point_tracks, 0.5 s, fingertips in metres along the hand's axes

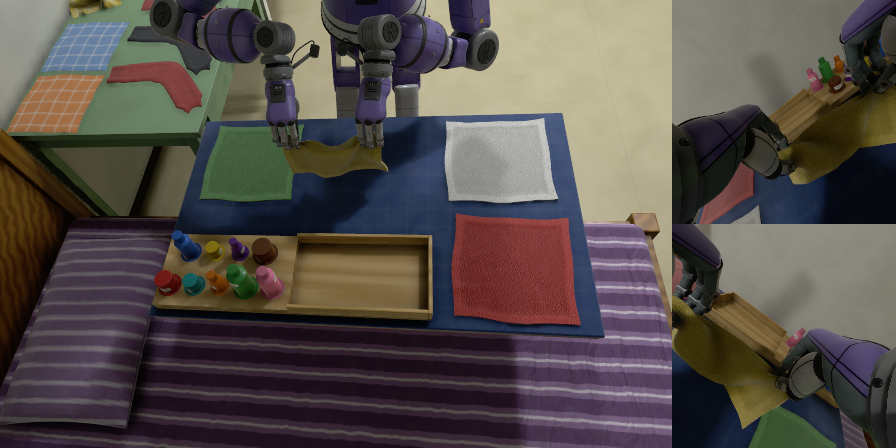R -95 -194 1096, 13 62 78, -5 79 -61, 1, tips 17 43 122, 21 60 126, 4 58 125, -12 54 122. L 74 -192 1069, 11 61 78, 21 -78 58, 12, tips 15 -33 125, 21 -61 125, 4 -57 126, -13 -55 122. Base. Camera 992, -13 -50 -85
0: (282.3, 96.2, 1.003)
1: (294.3, 135.9, 1.103)
2: (293.3, 142.2, 1.090)
3 thumb: (0.017, 0.043, 0.122)
4 index: (0.021, 0.060, 0.126)
5 middle: (0.004, 0.058, 0.125)
6 ring: (-0.012, 0.054, 0.122)
10: (364.3, 93.7, 0.975)
11: (368.9, 133.0, 1.078)
12: (366.5, 142.5, 1.060)
13 thumb: (0.015, -0.033, 0.125)
14 index: (0.021, -0.061, 0.125)
15 middle: (0.004, -0.057, 0.126)
16 ring: (-0.013, -0.055, 0.122)
base: (0.000, 0.000, 0.000)

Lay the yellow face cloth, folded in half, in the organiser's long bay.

0: (282.3, 96.2, 1.003)
1: (294.2, 136.1, 1.102)
2: (293.3, 141.9, 1.090)
3 thumb: (0.019, 0.067, 0.110)
4 index: (0.020, 0.040, 0.117)
5 middle: (0.005, 0.051, 0.122)
10: (364.3, 93.6, 0.975)
11: (368.5, 134.7, 1.075)
12: (367.0, 140.7, 1.063)
13 thumb: (0.016, -0.041, 0.122)
14 index: (0.021, -0.058, 0.124)
15 middle: (0.004, -0.047, 0.126)
16 ring: (-0.012, -0.048, 0.122)
